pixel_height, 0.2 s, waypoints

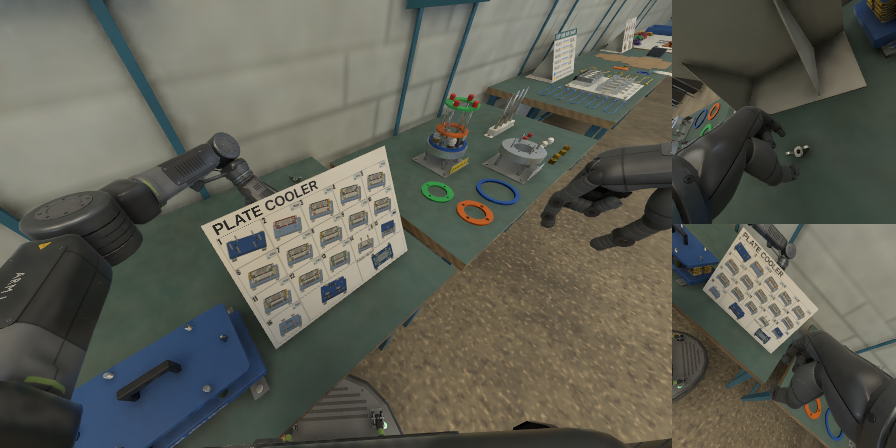R 317 225 192, 0 100 0, -75 0 66, 25, tips 15 19 124, 15 74 125, 6 43 74, -10 40 66, -22 39 60. L -200 488 441, 0 100 0, -88 0 48, 33, tips 15 -14 125, 15 -80 125, 6 -44 74, -10 -41 66, -21 -39 59. Base. Head -3 46. Camera 538, 0 75 67, 100 0 0

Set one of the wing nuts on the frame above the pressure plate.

R575229312500500500499t500500500i500500500m500500500r500500500l500500500 L267225037500499500492t500494500i500505500m500500500r500500499l499500499 B500500500
